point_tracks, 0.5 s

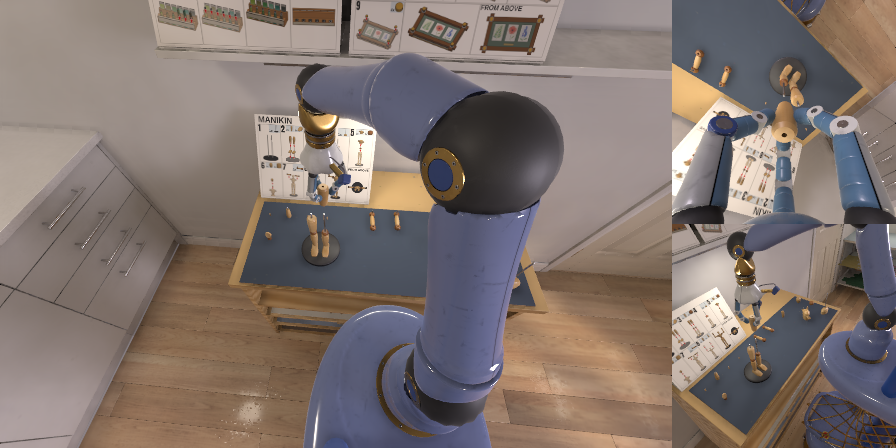R -32 -82 647, -1 57 82, -100 3 -3, 24, tips 0 -20 146, 18 11 146, -17 9 147. Base. Camera 790, 0 -57 -82
0: (320.1, 150.6, 0.549)
1: (331.0, 189.4, 0.648)
2: (313.1, 189.8, 0.647)
3: (0.000, -0.020, 0.146)
4: (0.018, 0.011, 0.146)
5: (-0.017, 0.009, 0.147)
base: (0.000, 0.000, 0.000)

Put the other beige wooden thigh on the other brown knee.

0: (319.7, 161.7, 0.575)
1: (328.2, 197.4, 0.673)
2: (316.8, 197.8, 0.673)
3: (0.000, -0.015, 0.144)
4: (0.011, 0.007, 0.143)
5: (-0.008, 0.004, 0.143)
